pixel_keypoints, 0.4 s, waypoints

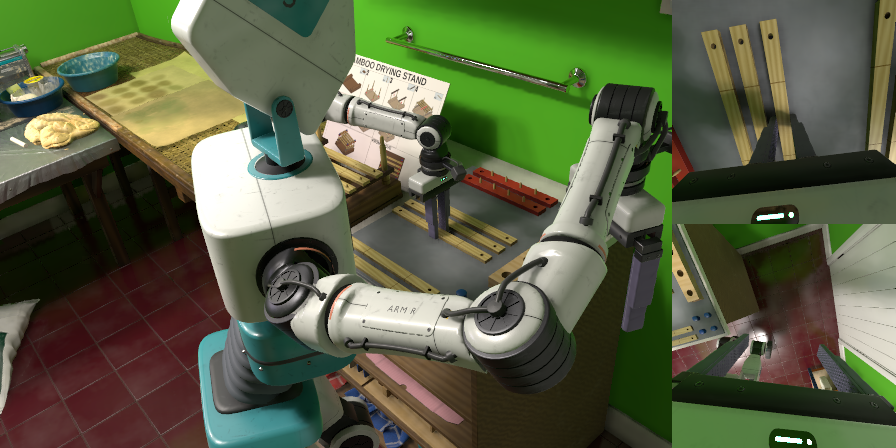R 359 86 871, 13 82 56, 24 52 -82, 128. L 244 14 1533, 13 82 56, -79 43 -45, 23. Base. Camera 923, -13 -82 -56

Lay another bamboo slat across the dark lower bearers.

R772484500 L599438497597505500603499493
